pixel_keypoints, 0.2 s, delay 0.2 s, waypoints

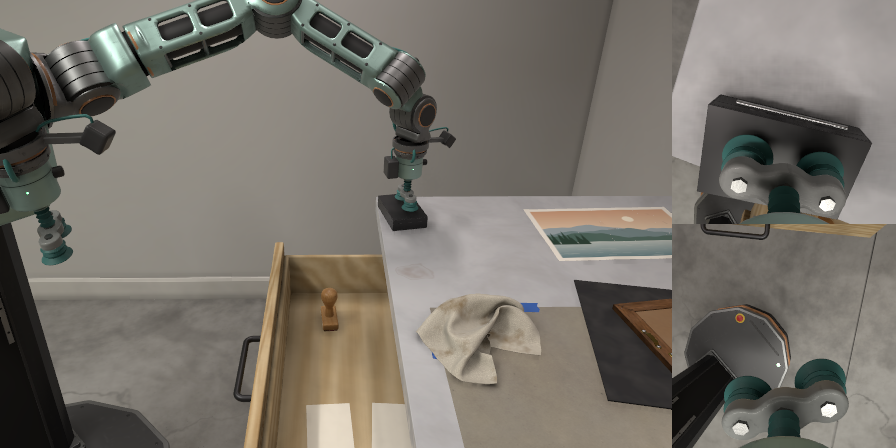R -313 22 666, 9 81 58, 37 51 -78, 40. L 141 -44 1192, -1 88 48, 20 47 -86, 0. Camera 1426, 0 -88 -48

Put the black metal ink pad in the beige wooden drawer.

R179388500 L572391504569477504566470504
